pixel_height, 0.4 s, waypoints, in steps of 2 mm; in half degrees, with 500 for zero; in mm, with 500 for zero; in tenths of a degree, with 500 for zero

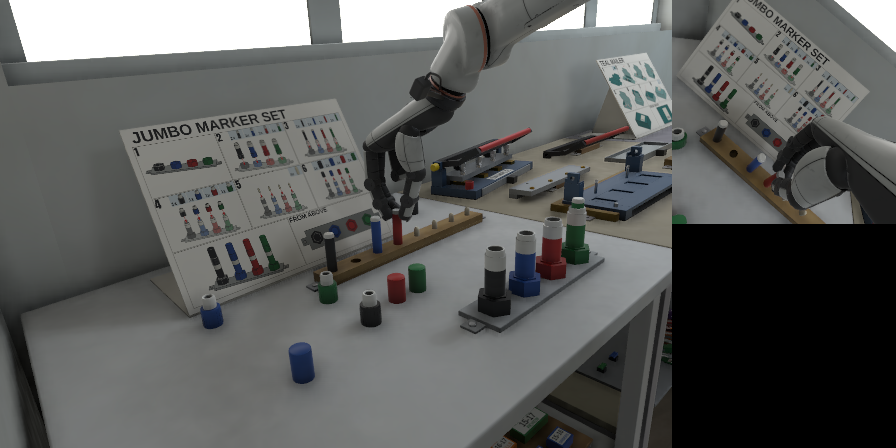R 84 235 750, 0 100 0, -71 0 71, 6, tips 21 53 177, 33 81 178, 9 78 178, -14 58 84, -30 58 76. Base. Camera 1167, -3 32 95, 100 10 0

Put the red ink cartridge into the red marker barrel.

R397195477500500500494t501509497i499496499m500496498r500502496l500501496 B500500500
